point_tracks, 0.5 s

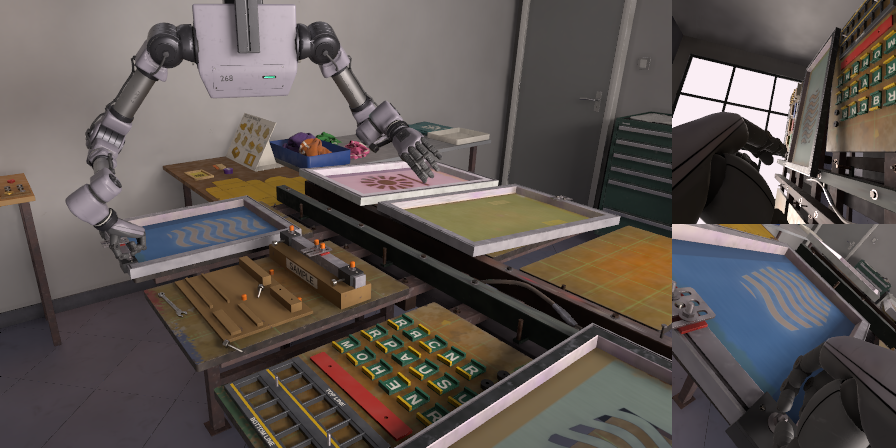R -580 96 1485, 0 93 36, 65 -28 71, 1, tips 15 35 108, 22 58 109, 5 43 74, -11 40 66, -27 37 59. L 237 -128 1383, 62 79 1, 13 -11 99, 96, tips 15 12 123, 26 -105 124, 5 -106 125, -16 -106 122, -40 -102 103. Base. Camera 668, 0 -93 -36
0: (123.9, 217.1, 1.442)
1: (126.8, 258.0, 1.478)
2: (133.5, 255.6, 1.493)
3: (0.015, 0.035, 0.108)
4: (0.022, 0.058, 0.109)
5: (0.005, 0.043, 0.074)
6: (-0.011, 0.040, 0.066)
7: (-0.027, 0.037, 0.059)
10: (396.6, 138.6, 1.382)
11: (423.8, 174.0, 1.440)
12: (425.6, 174.8, 1.326)
13: (0.015, 0.012, 0.123)
14: (0.026, -0.105, 0.124)
15: (0.005, -0.106, 0.125)
16: (-0.016, -0.106, 0.122)
17: (-0.040, -0.102, 0.103)
base: (0.000, 0.000, 0.000)

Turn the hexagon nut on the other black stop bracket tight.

0: (123.5, 217.3, 1.440)
1: (125.9, 257.4, 1.481)
2: (133.3, 256.7, 1.486)
3: (0.016, 0.040, 0.107)
4: (0.022, 0.052, 0.108)
5: (0.005, 0.043, 0.071)
6: (-0.011, 0.040, 0.063)
7: (-0.027, 0.037, 0.057)
